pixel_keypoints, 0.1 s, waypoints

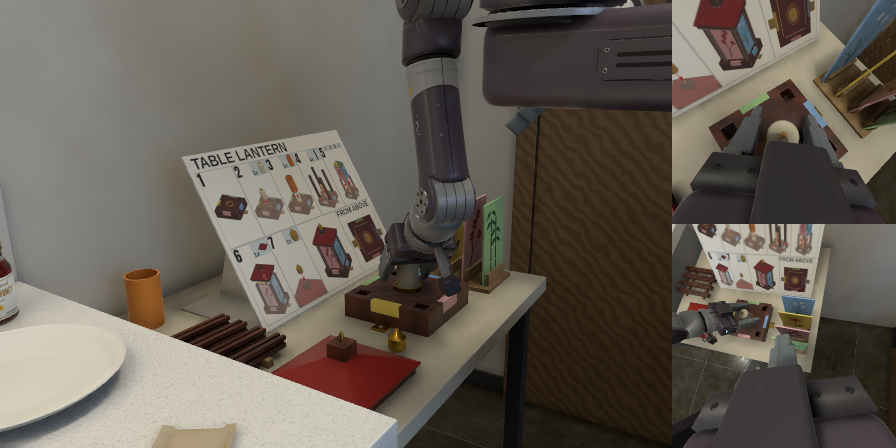R 306 -167 966, -63 69 36, 26 -25 93, 0. L 114 76 946, -14 49 86, 98 -4 19, 60. Base. Camera 387, -3 -97 -26

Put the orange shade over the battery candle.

R732269500678353498677351503 L590505482592556483546562483 B501501500
